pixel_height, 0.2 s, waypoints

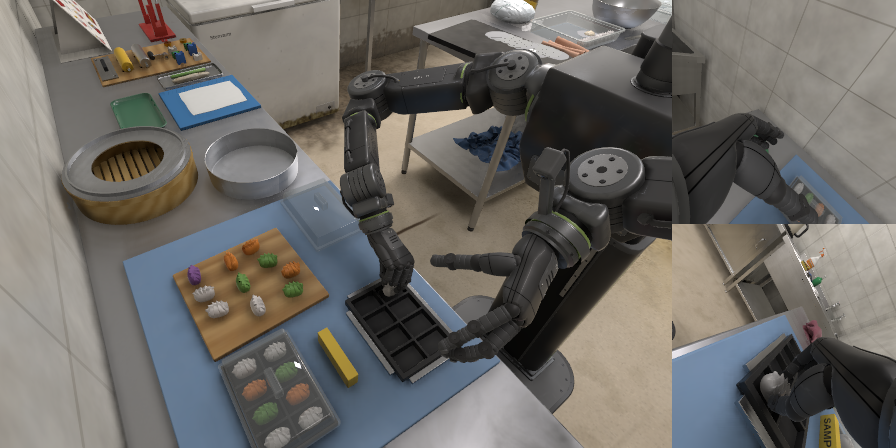R 110 631 446, -10 95 -30, 70 -15 -70, 6, tips 12 26 104, 13 53 105, 5 37 57, -8 35 51, -18 34 46. L 115 356 231, -87 48 11, 5 -14 99, 81, tips 13 10 103, 18 -89 104, 3 -90 105, -11 -90 102, -24 -88 86. Camera 671, 0 72 70, 100 0 0

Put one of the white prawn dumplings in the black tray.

R391284040500500500501t501497500i500502500m500500502r500500501l501500501 L443300315500500500500
